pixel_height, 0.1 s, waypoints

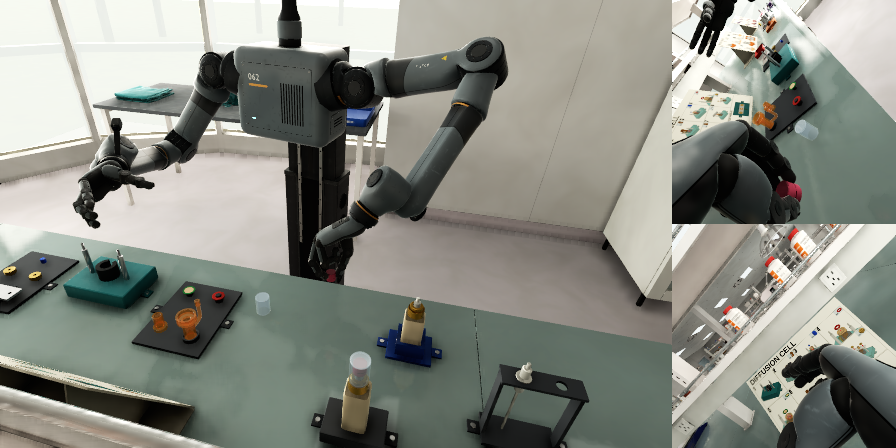R -419 364 680, 81 13 -58, -59 6 -81, 96, tips 17 -13 122, 29 106 124, 6 107 125, -18 107 121. L 5 529 666, 0 97 -24, 100 1 2, 12, tips 16 -33 123, 25 -62 124, 6 -62 124, -14 -42 56. Camera 669, 1 52 85, 100 -3 0

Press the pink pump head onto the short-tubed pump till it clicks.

R119195305 L375276162501486499488t505468485i499517493m500515492r500500501
